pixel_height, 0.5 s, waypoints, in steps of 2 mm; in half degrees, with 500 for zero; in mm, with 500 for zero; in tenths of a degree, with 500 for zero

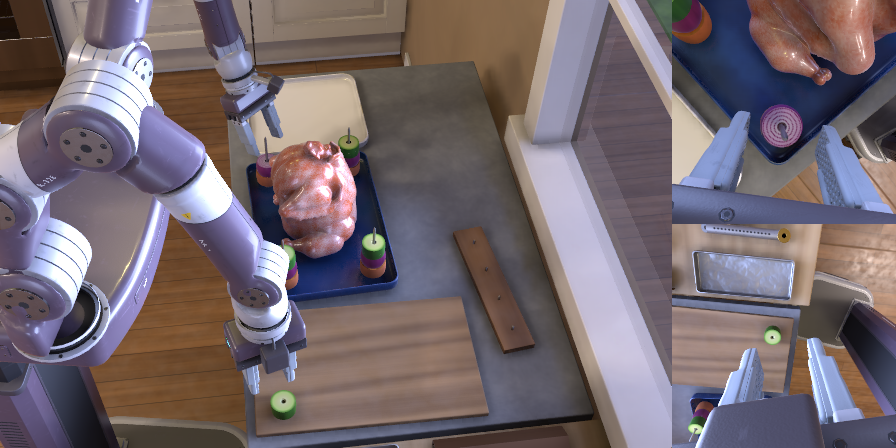R -89 1061 642, 0 100 0, -92 0 -39, 40. L -143 1266 1311, 29 93 -24, -67 1 -75, 56. Base. Camera 2195, 0 76 65, 100 0 0

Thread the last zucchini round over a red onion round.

R268374567500500500500 L255122512499514501500 B500500500
